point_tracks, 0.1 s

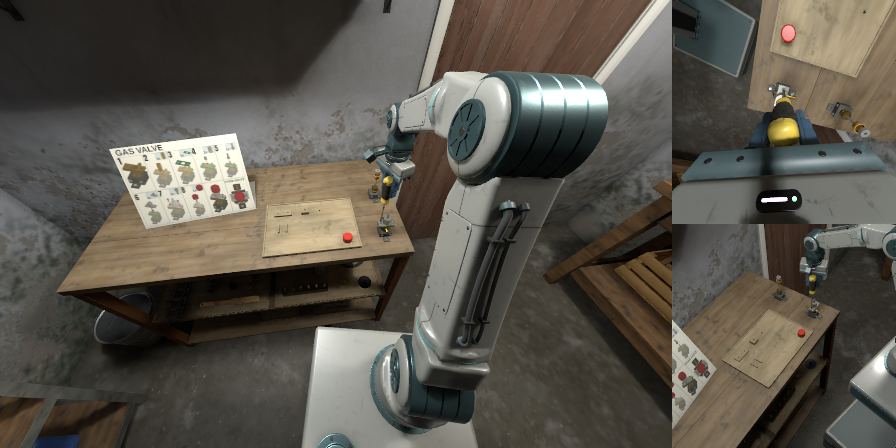R 166 -108 706, 1 64 77, -47 -68 57, 33. Camera 691, 0 -64 -77
0: (395.4, 155.7, 0.613)
1: (392.9, 193.9, 0.691)
2: (382.8, 184.0, 0.721)

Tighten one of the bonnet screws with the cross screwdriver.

0: (395.1, 156.7, 0.616)
1: (388.0, 194.4, 0.694)
2: (387.0, 185.2, 0.722)
